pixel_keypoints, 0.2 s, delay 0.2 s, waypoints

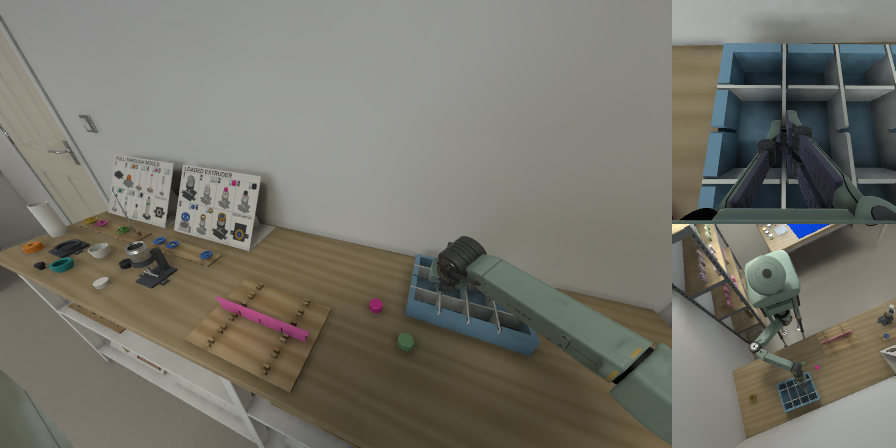R 317 184 684, 21 46 86, 92 20 -33, 3. Base. Camera 1370, 0 -85 -53

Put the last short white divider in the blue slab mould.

R611573501596586504608591498 B501499500
